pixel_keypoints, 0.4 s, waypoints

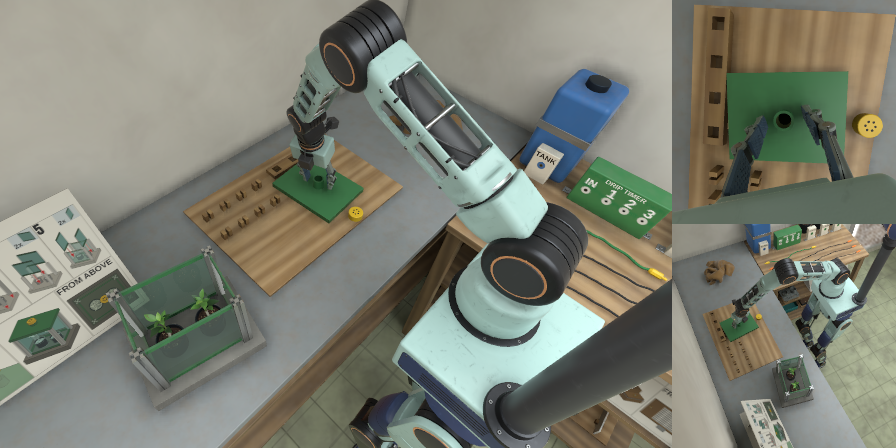R -50 -129 1136, 5 40 92, 92 34 -20, 62. Base. Camera 869, 6 -62 -78

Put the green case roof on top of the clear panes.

R477396499475427496489435503 B500500500
